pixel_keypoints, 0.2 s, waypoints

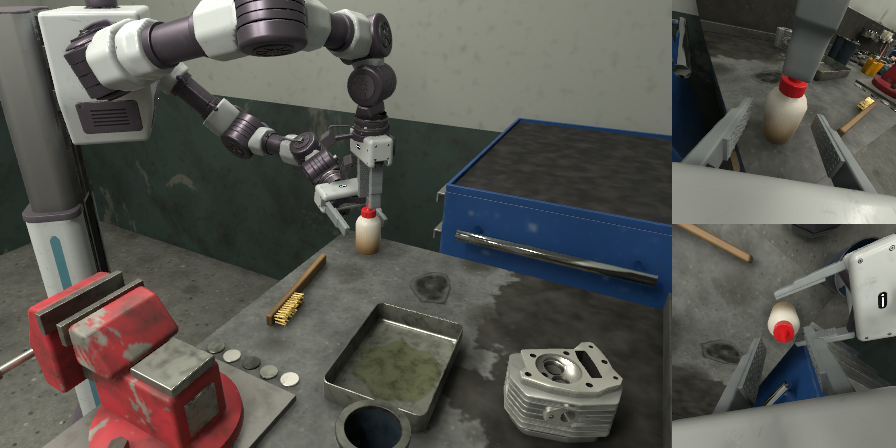R 65 -46 992, 0 90 44, -30 -42 86, 50. L 60 4 1030, 42 60 -68, -90 19 -39, 78. Camera 1358, 0 -90 -43

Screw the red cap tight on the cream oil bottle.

R533339479538440480526422481 L496436523499488526539475525
